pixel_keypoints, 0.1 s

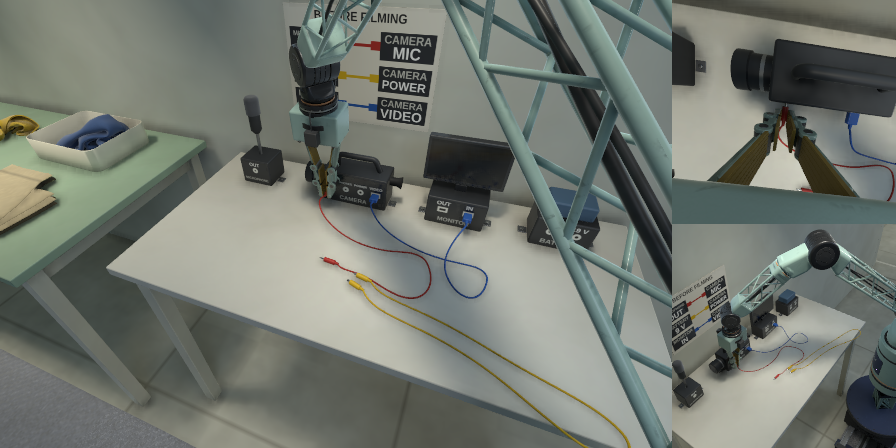R -26 -101 975, 6 70 71, 93 22 -29, 11. Base. Camera 631, -3 -75 -66

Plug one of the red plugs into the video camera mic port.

R487388505487442503494443507 B500500500
